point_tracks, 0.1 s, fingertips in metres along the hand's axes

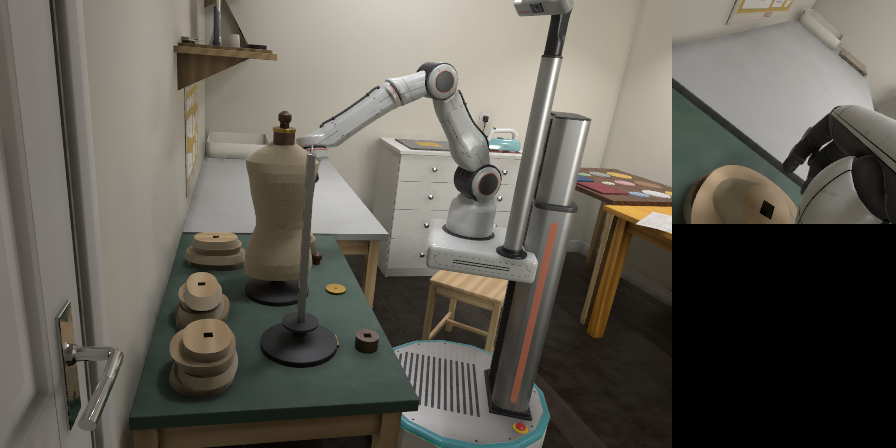R -146 -26 1586, -10 92 39, -26 -40 88, 59, tips 22 11 177, 21 121 178, 9 62 105, -14 57 94, -30 55 85. Base. Camera 608, 8 -94 -32
0: (291.9, 179.2, 1.540)
1: (291.5, 219.7, 1.552)
2: (287.2, 210.2, 1.621)
3 thumb: (0.022, 0.011, 0.177)
4 index: (0.021, 0.121, 0.178)
5 middle: (0.009, 0.062, 0.105)
6 ring: (-0.014, 0.057, 0.094)
7 little: (-0.030, 0.055, 0.085)
base: (0.000, 0.000, 0.000)

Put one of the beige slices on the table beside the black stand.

0: (292.0, 180.5, 1.541)
1: (291.5, 220.6, 1.555)
2: (287.5, 211.7, 1.620)
3 thumb: (0.022, 0.018, 0.177)
4 index: (0.021, 0.116, 0.178)
